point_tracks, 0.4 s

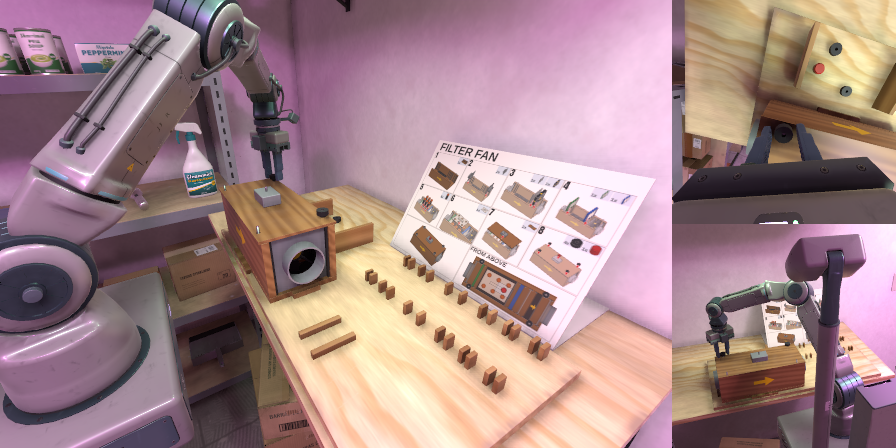R -176 -139 874, 4 91 42, 77 25 -59, 35. Base. Camera 416, -4 -90 -42
0: (267.4, 130.0, 0.824)
1: (266.7, 172.4, 0.891)
2: (279.3, 175.3, 0.858)
base: (0.000, 0.000, 0.000)

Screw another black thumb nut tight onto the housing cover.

0: (267.4, 129.8, 0.824)
1: (262.7, 174.6, 0.870)
2: (282.4, 172.9, 0.879)
